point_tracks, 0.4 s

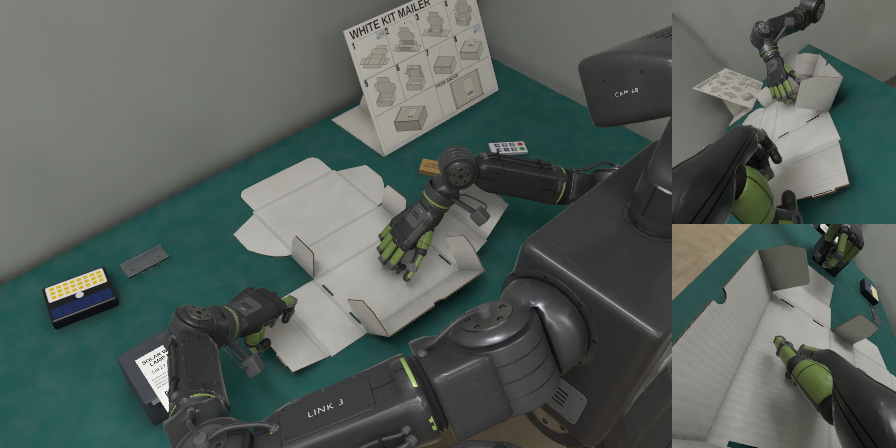R 160 74 1304, 12 64 76, -89 42 -21, 0, tips 64 96 80, 23 81 105, 5 84 110, -13 78 106, -31 68 91. L -103 190 1137, 18 52 84, -60 73 -33, 21, tips 17 -22 106, 17 -72 108, 6 -44 74, -10 -40 66, -21 -39 60. Base. Camera 989, 0 -70 -71
0: (412.9, 221.9, 1.213)
1: (419.1, 258.0, 1.306)
2: (410.5, 262.3, 1.302)
3: (0.064, 0.096, 0.080)
4: (0.023, 0.081, 0.105)
5: (0.005, 0.084, 0.110)
6: (-0.013, 0.078, 0.106)
7: (-0.031, 0.068, 0.091)
10: (257.0, 303.2, 1.036)
11: (268.5, 341.3, 1.130)
12: (283.5, 322.7, 1.143)
13: (0.017, -0.022, 0.106)
14: (0.017, -0.072, 0.108)
15: (0.006, -0.044, 0.074)
16: (-0.010, -0.040, 0.066)
17: (-0.021, -0.039, 0.060)
base: (0.000, 0.000, 0.000)

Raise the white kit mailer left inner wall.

0: (411.2, 226.6, 1.219)
1: (419.7, 261.8, 1.312)
2: (411.1, 266.3, 1.309)
5: (0.004, 0.099, 0.116)
7: (-0.032, 0.068, 0.091)
10: (255.6, 317.8, 1.059)
11: (267.5, 353.5, 1.153)
12: (282.4, 334.7, 1.166)
13: (0.016, -0.021, 0.107)
15: (0.006, -0.044, 0.073)
17: (-0.021, -0.039, 0.059)
